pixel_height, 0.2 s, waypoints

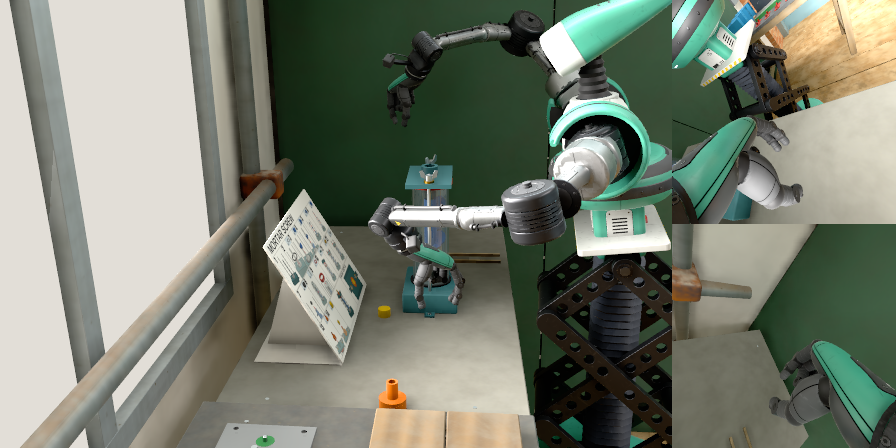R 149 394 2010, -1 100 0, -48 0 88, 16, tips 15 25 125, 15 69 125, 6 44 74, -10 40 66, -21 39 59. L 183 678 1485, 0 100 1, -96 0 -27, 56, tips 15 -11 124, 24 -83 126, 6 -81 125, -10 -40 66, -22 -40 59. Base. Camera 795, -2 32 95, 100 5 0

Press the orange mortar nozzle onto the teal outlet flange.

R399119401500500500499t500500500i500500500m500500500r500500500l500500500 L427312113499485500483t500491500i500507500m500507500r500500500l500500500 B500500500
